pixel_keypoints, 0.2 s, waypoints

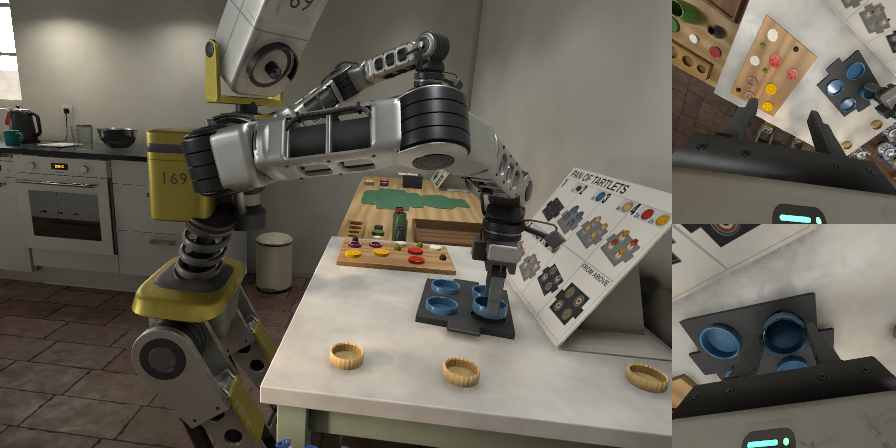R 285 140 779, -5 97 25, -27 23 -93, 59. L 209 -201 1019, -5 97 25, 25 25 -94, 70. Base. Camera 362, 5 -97 -25

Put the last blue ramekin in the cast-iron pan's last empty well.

R662527503651608500654633507 L590296500594376500577372500 B500500500
